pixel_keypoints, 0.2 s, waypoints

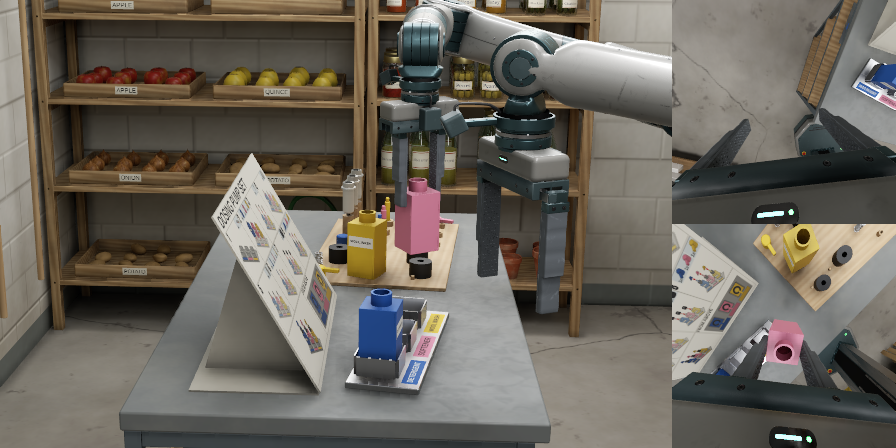R 139 -46 1909, 0 96 28, 89 -12 43, 55. L 212 70 1319, 0 96 27, -36 -25 90, 128. Base. Camera 679, 0 -96 -27

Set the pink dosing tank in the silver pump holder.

R577380473557488478594484469 L682439501 B500501500
